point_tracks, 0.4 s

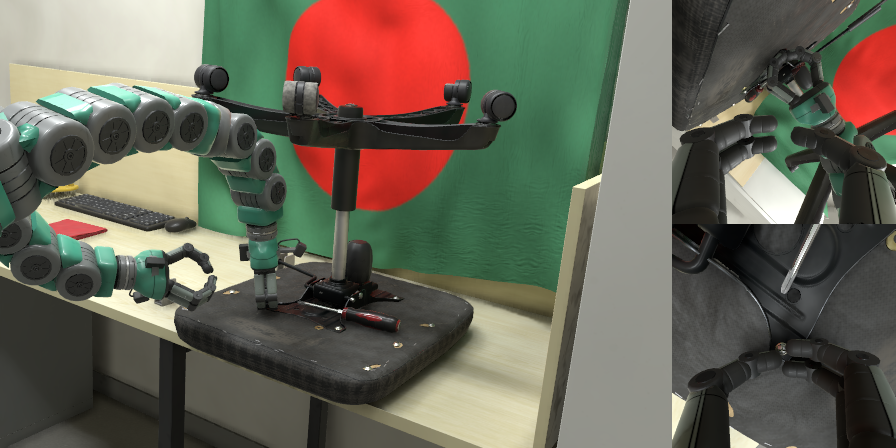R -135 163 1442, 4 95 32, 9 32 -94, 1, tips 0 -11 129, 12 10 130, -12 5 129. L -223 96 1325, 88 7 47, -23 -80 55, 12, tips 0 15 129, 12 -14 130, -12 -14 130. Camera 591, 7 -97 -25
0: (262.4, 248.5, 1.403)
1: (267.0, 302.7, 1.452)
2: (267.0, 307.2, 1.432)
3: (0.000, -0.011, 0.129)
4: (0.012, 0.010, 0.130)
5: (-0.012, 0.005, 0.129)
10: (147.1, 272.6, 1.268)
11: (211.7, 268.0, 1.334)
12: (214.1, 282.9, 1.316)
13: (0.000, 0.015, 0.129)
14: (0.012, -0.014, 0.130)
15: (-0.012, -0.014, 0.130)

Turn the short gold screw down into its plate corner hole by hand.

0: (264.6, 249.1, 1.400)
1: (263.2, 303.9, 1.448)
2: (275.4, 307.3, 1.430)
3: (0.000, -0.017, 0.129)
4: (0.012, 0.015, 0.131)
5: (-0.012, 0.012, 0.130)
10: (147.1, 272.7, 1.268)
11: (211.7, 268.0, 1.334)
12: (214.1, 282.9, 1.316)
